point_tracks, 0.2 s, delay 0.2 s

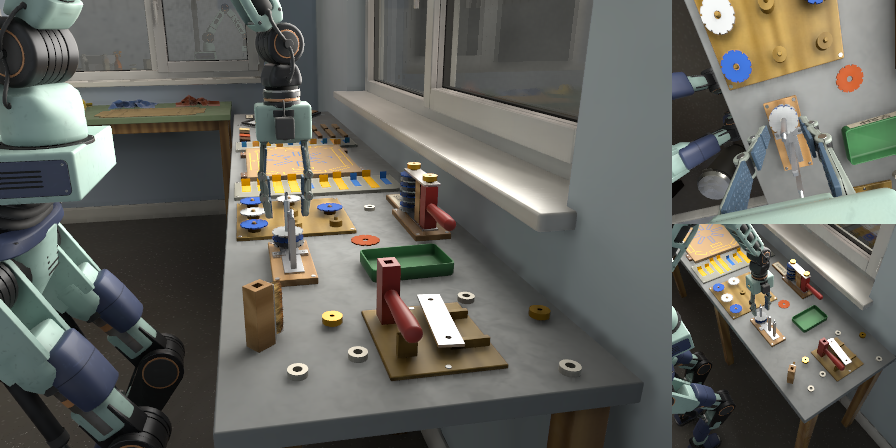R -90 -36 1012, 1 95 32, 99 -7 15, 53. Base. Camera 384, -1 -95 -33
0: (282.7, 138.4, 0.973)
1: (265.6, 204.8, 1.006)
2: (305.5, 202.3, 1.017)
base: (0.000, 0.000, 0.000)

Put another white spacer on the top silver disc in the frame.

0: (295.9, 100.4, 0.988)
1: (283.0, 166.8, 1.022)
2: (313.2, 165.3, 1.030)
